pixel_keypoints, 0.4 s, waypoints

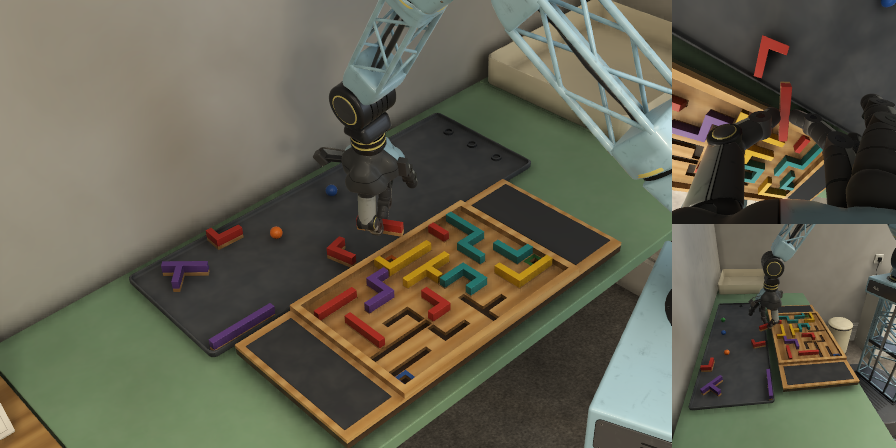R 78 -10 1854, 13 70 70, 33 -70 64, 9, tips 0 -16 176, 30 106 171, 0 16 178, -30 106 171. Base. Camera 1231, -7 -79 -61

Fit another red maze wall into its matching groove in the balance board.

R550486438555563445553549443t500504499i500495503m500493498r500495503 B500500500
